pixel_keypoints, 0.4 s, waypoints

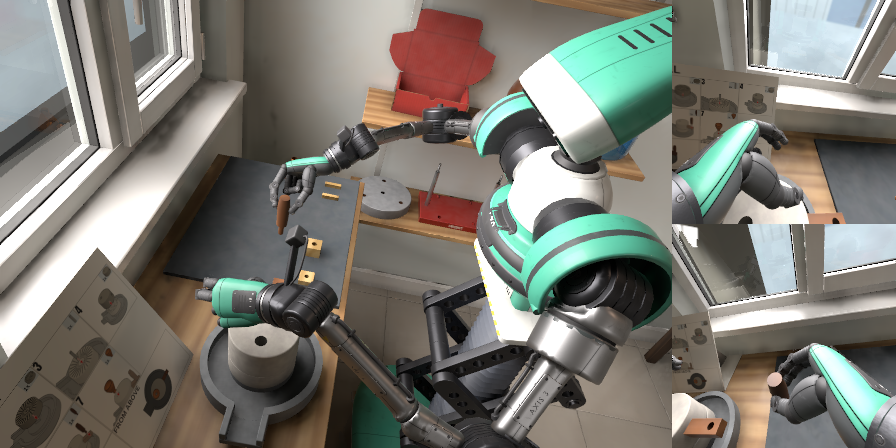R -112 -41 1014, -38 92 -10, -91 -35 20, 21, tips 16 27 124, 24 63 125, 7 62 125, -10 43 56, -22 42 51. L -174 112 815, -19 7 98, 98 3 19, 65, tips 15 -6 124, 23 -87 126, 6 -87 125, -10 -40 66, -21 -39 59. Base. Camera 849, 14 -75 -64

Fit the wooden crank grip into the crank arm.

R459418414441503414430497411t502518495i499491497m499492497r500500500l500500500 L399600499424594498377593500t500500500i500500500m500500500r500500501l500500502 B500500500
